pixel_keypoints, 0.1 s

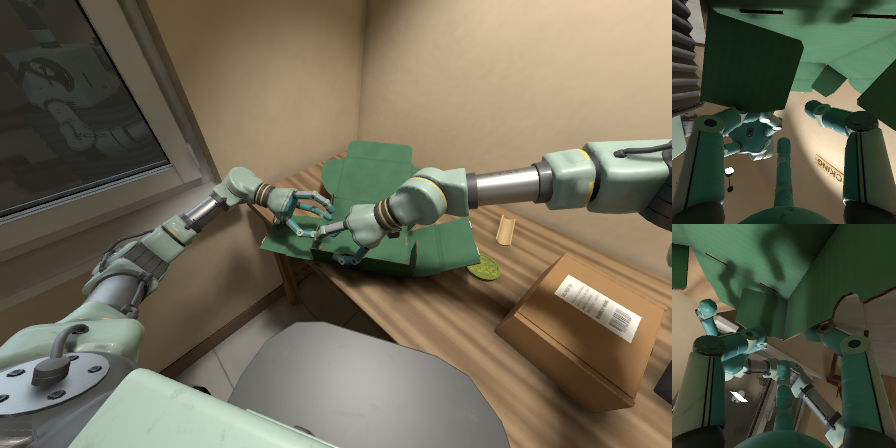R -12 44 522, -68 38 62, -27 66 -70, 49, tips 0 -32 146, 29 16 147, -28 16 146. L -27 -12 574, 93 37 -2, 10 -21 97, 55, tips 0 35 147, 27 -24 147, -30 -18 147. Base. Camera 495, 0 -71 -70

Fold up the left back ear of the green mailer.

R534492516498510506491537516t500500500i499500500m500500500 L447467514492487520487498509t500500500i520510500m500500500 B500500500
